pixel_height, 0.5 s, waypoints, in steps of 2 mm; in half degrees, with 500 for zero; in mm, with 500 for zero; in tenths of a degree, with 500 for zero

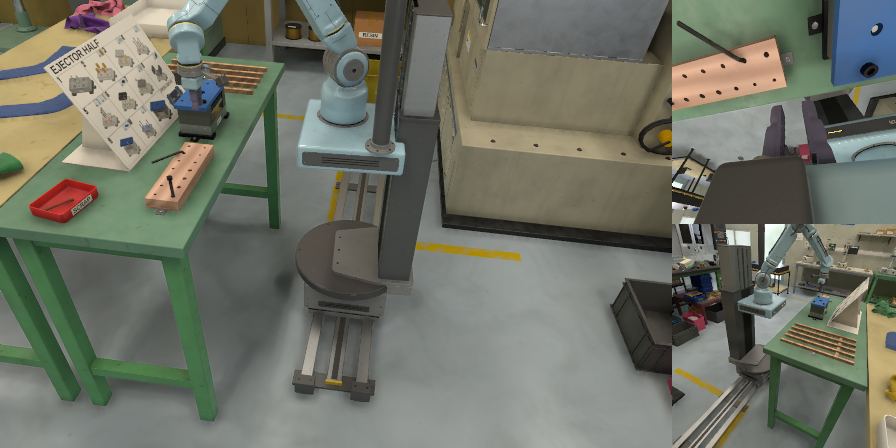R -358 625 1268, 0 100 0, 14 0 99, 19. Base. Camera 1597, 3 63 78, 100 -4 0

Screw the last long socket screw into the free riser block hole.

R173138486500500500500 B500500500
